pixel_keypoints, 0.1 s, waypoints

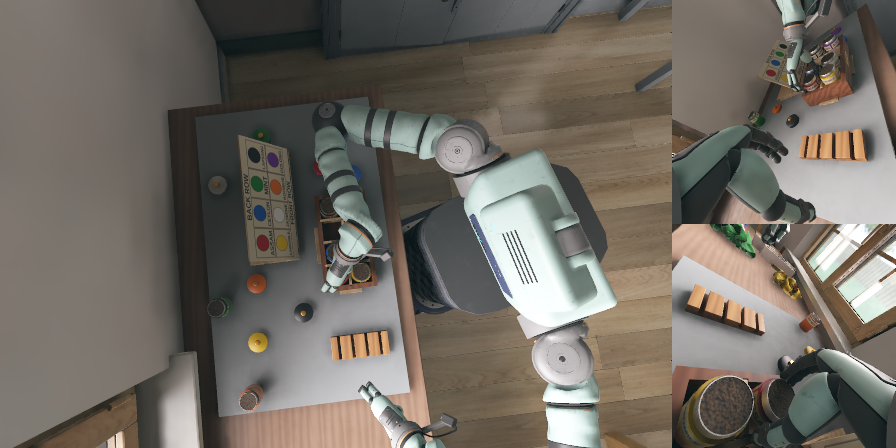R 6 129 1011, 1 14 99, -58 81 -11, 60, tips 12 3 104, 18 75 105, 4 75 105. L 101 382 896, 0 14 99, 79 60 -9, 59, tips 12 -3 104, 18 -75 105, 3 -75 105. Base. Camera 1105, 0 -14 -99

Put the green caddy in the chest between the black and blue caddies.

R502575484512554487491597486t500500500i500499500m499499500 L551783500560775499529739500t500501500i500500500m500500500 B500500500
